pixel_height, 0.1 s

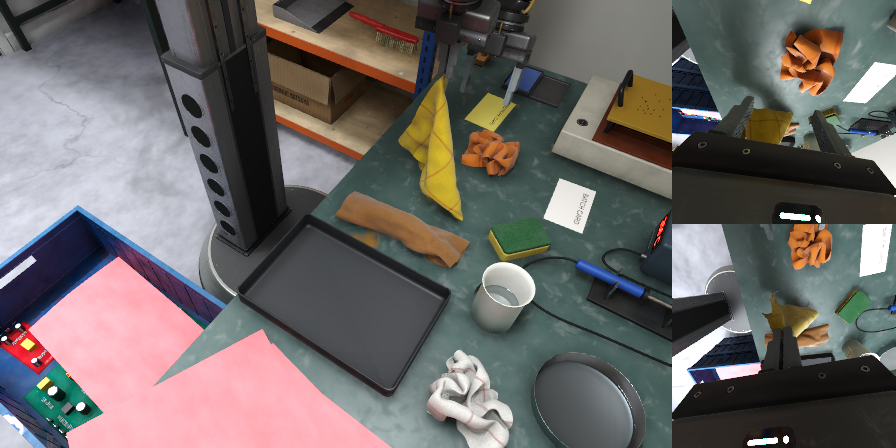R 184 461 683, 5 100 9, 87 0 -48, 2. L 301 588 789, -15 92 -36, 82 -9 -57, 80. Base. Camera 741, 0 79 61, 100 0 0

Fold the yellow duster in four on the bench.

R447059298500503501498 L485092152 B500500500
